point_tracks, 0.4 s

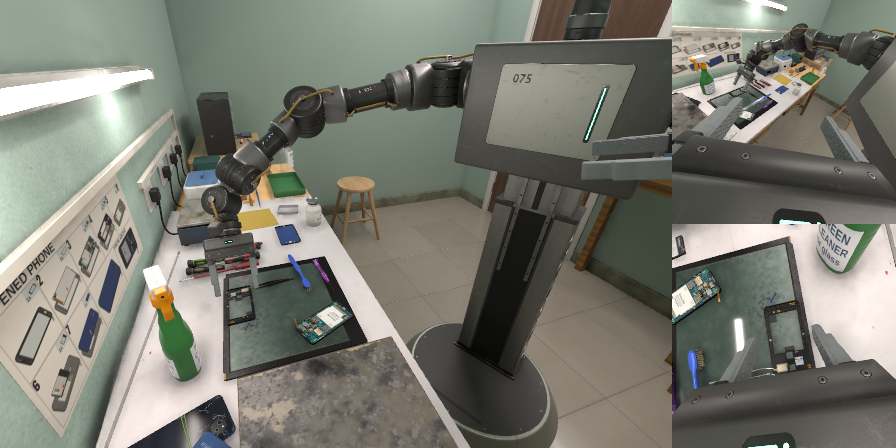R -233 149 716, 21 97 -11, -94 17 -30, 75. L 343 -86 396, -72 -7 69, 65 -38 65, 110. Camera 521, 0 -88 -48
0: (227.4, 236.4, 0.729)
1: (256.5, 281.8, 0.730)
2: (214.6, 291.0, 0.702)
10: (751.9, 147.6, 0.314)
11: (602.5, 145.9, 0.438)
12: (593.3, 170.4, 0.354)

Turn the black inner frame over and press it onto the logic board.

0: (228.2, 241.5, 0.726)
1: (257.3, 287.0, 0.727)
2: (215.3, 296.4, 0.699)
10: (752.1, 147.7, 0.314)
11: (602.6, 145.9, 0.438)
12: (593.6, 170.5, 0.354)
